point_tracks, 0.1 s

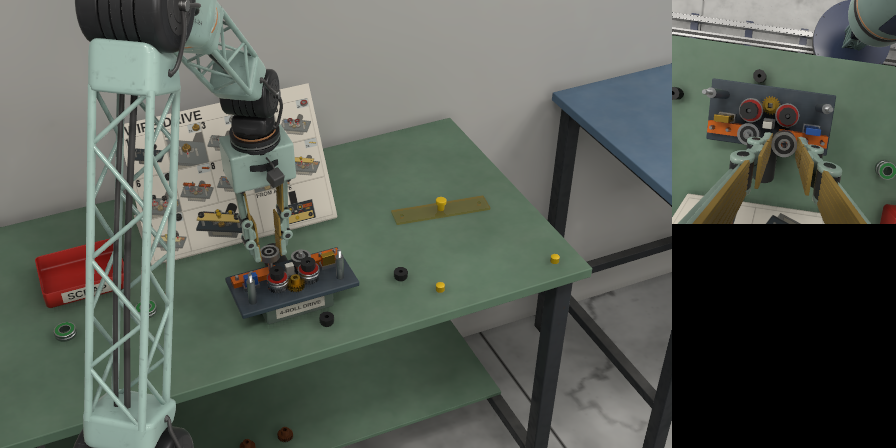R -132 39 1856, 5 79 61, -93 26 -26, 38. Base. Camera 1298, -4 -79 -61
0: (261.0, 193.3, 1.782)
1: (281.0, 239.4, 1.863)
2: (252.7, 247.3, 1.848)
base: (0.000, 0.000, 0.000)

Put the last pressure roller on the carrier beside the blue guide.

0: (262.0, 194.4, 1.784)
1: (278.8, 241.4, 1.864)
2: (255.2, 247.7, 1.851)
